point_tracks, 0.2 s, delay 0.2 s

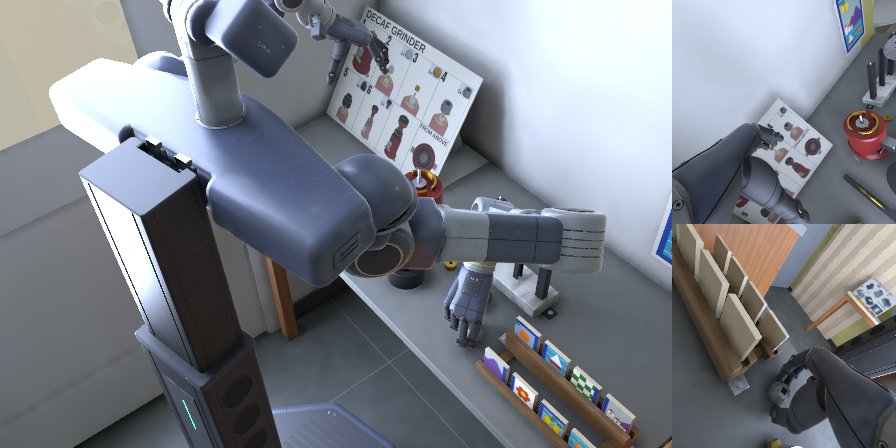R 269 210 1443, 8 69 72, -45 67 -59, 34, tips 15 22 124, 23 72 125, 7 71 126, -10 40 66, -22 39 60. L 43 -311 1526, 8 69 72, -96 24 -12, 96, tips 15 12 123, 21 -106 124, 4 -106 125, -13 -107 122, -28 -104 102. Base. Camera 1981, -8 -69 -72
0: (475.7, 292.0, 1.357)
1: (477.1, 319.9, 1.459)
2: (467.8, 340.8, 1.427)
3: (0.015, 0.022, 0.124)
4: (0.023, 0.072, 0.125)
5: (0.007, 0.071, 0.126)
6: (-0.010, 0.040, 0.066)
7: (-0.022, 0.039, 0.060)
10: (351.9, 21.1, 1.440)
11: (328.7, 78.7, 1.519)
12: (382.5, 66.5, 1.533)
13: (0.015, 0.012, 0.123)
14: (0.021, -0.106, 0.124)
15: (0.004, -0.106, 0.125)
16: (-0.013, -0.107, 0.122)
17: (-0.028, -0.104, 0.102)
base: (0.000, 0.000, 0.000)

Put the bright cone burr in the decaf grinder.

0: (475.9, 292.9, 1.358)
1: (476.9, 321.8, 1.458)
2: (468.6, 340.5, 1.430)
3: (0.015, 0.023, 0.124)
4: (0.023, 0.066, 0.125)
5: (0.007, 0.067, 0.126)
7: (-0.021, 0.039, 0.059)
10: (351.9, 21.2, 1.440)
11: (328.6, 78.8, 1.519)
12: (382.5, 66.6, 1.533)
